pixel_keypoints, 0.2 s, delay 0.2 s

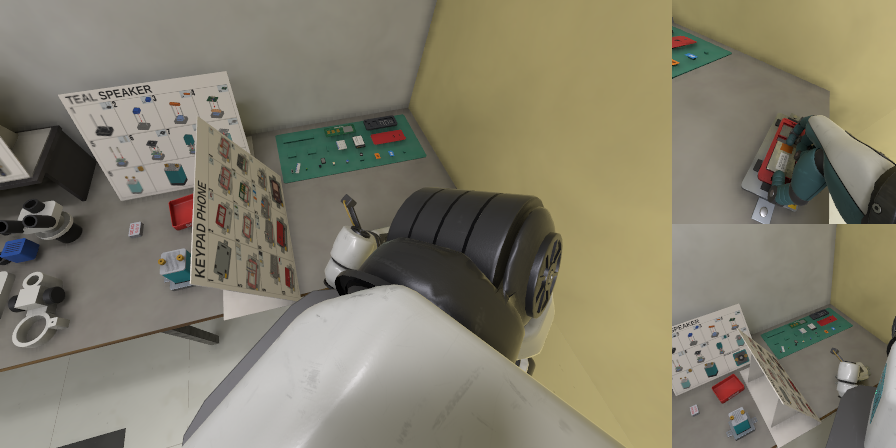R 119 48 746, -7 20 98, 97 -22 11, 27, tips 17 18 107, 17 75 108, 6 44 66, -10 42 58, -22 40 53. Base. Head -50 60. Camera 684, 0 -50 -87

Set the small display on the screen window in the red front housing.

R552513504534526504547521502t499500500i500499500m500500500r500500500l500500500 B500500500 E500500
